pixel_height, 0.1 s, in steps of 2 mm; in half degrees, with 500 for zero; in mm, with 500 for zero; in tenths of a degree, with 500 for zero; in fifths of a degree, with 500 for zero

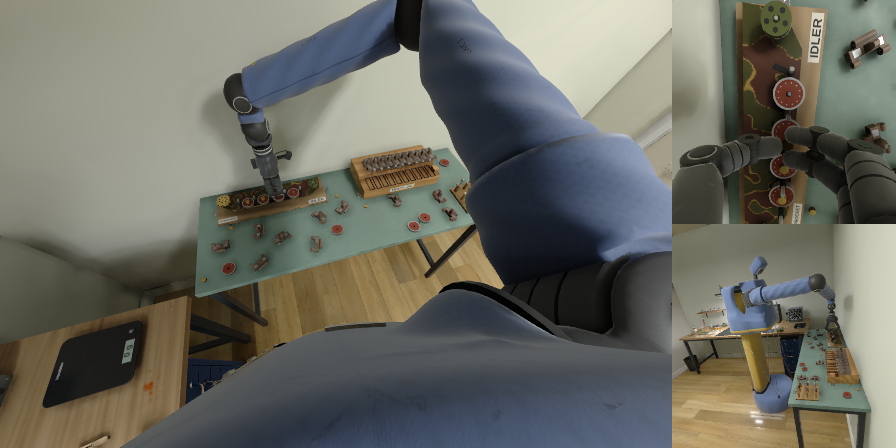R -229 651 578, 0 100 0, 27 0 -96, 1, tips 0 -14 158, 15 10 160, -15 10 159. Base. Head -16 57. Camera 1531, 0 84 54, 100 0 0

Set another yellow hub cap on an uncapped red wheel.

R275189438500500500499t500501500i500499500m500500499 B500500500
